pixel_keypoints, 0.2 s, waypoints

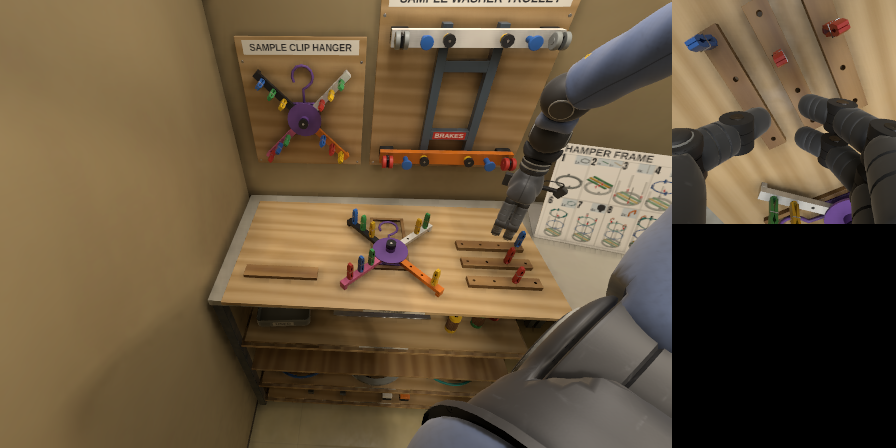R 456 8 848, -2 76 65, -56 53 -64, 21, tips 0 -23 176, 15 21 178, -15 21 178. Base. Head -32 41. Camera 1545, -1 -74 -67

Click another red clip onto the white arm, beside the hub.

R695459497678508495675518503t500500500i500500500m500500500 B500500500
